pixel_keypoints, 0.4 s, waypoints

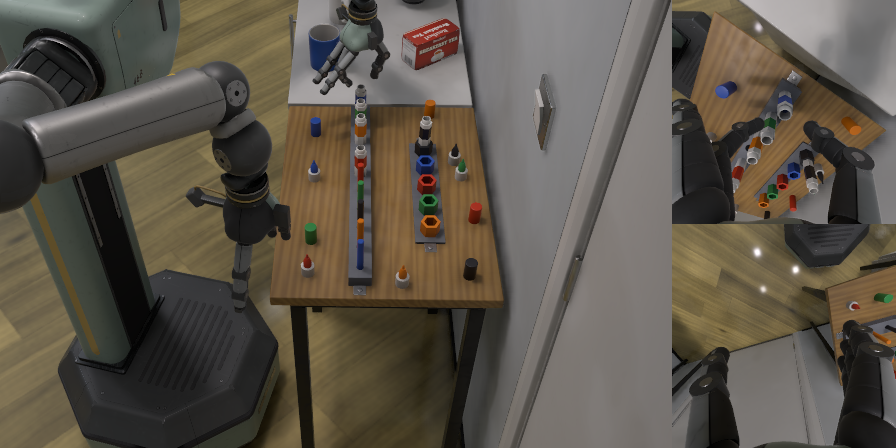R -120 60 1177, 1 69 73, 25 -70 66, 126, tips 0 -75 145, 23 74 147, 0 74 147, -23 74 147. L 56 -327 1722, 1 69 73, 90 -33 30, 45, tips 0 32 145, 23 -98 133, 0 -31 147, -23 -102 129. Base. Camera 1156, -1 -69 -73

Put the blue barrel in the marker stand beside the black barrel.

R413475500 L524211503536274504508288502t500501500i500498499m500500499r500500501 B500500500
